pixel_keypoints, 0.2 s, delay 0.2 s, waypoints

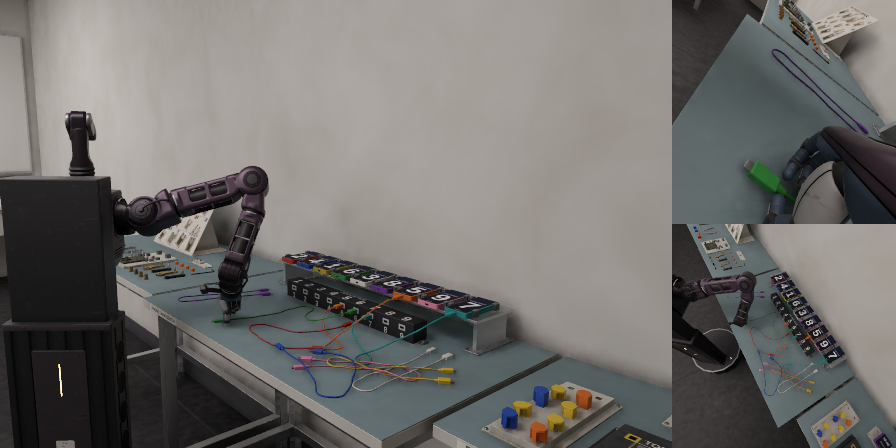R -326 291 1674, -1 99 17, -26 -16 95, 8, tips 15 25 91, 15 54 91, 6 37 62, -8 34 56, -18 33 50. Base. Camera 569, 1 -99 -17

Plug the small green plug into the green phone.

R389586500390646502390643497t500504500i500493500m500500500r500500500l500500500 B500500500
